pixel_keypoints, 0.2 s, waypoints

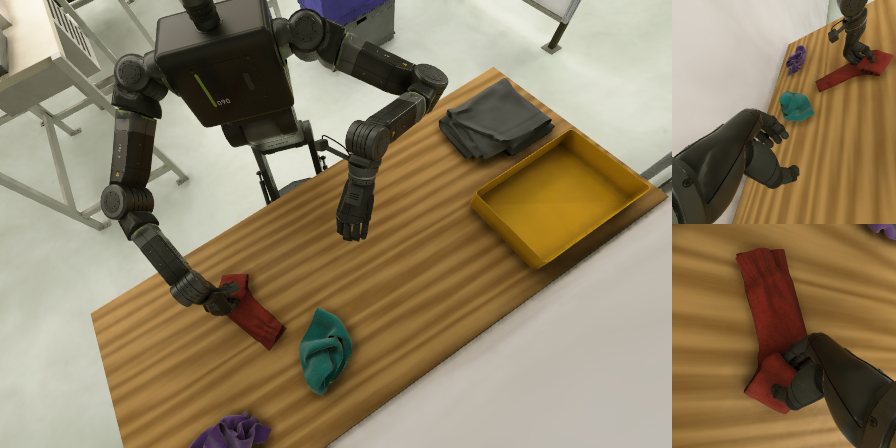R -324 216 1009, 9 -24 97, 10 97 23, 27, tips 15 25 124, 22 66 126, 3 67 127, -13 66 123, -30 68 111. L 39 -5 789, 14 40 91, 36 -87 33, 45, tips 15 -17 125, 21 -77 125, 4 -77 125, -13 -76 121, -27 -79 109. Base. Camera 1786, -14 -40 -91

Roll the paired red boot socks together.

R380623497397586500399615498t500492500i499511499m501512498r501508499l501508499 L510462500519481499511511502t500500500i500501500m500499500r500500500l500500500 B500500500
